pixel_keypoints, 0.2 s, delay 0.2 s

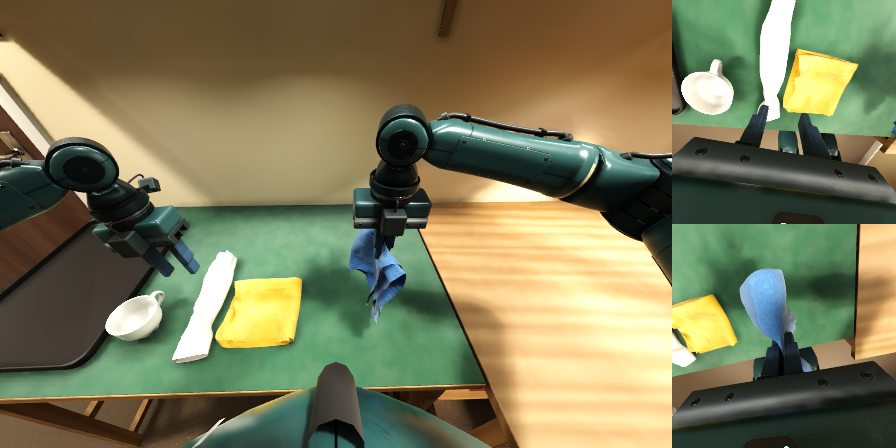R 83 50 421, 0 77 64, 100 0 0, 4. L -292 81 430, 16 76 63, 99 -12 -11, 43. Base. Head 0 40. Camera 1311, 0 -77 -64

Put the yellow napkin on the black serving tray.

R559454495544538496554538496 L327498531383568526347572526 B500500500
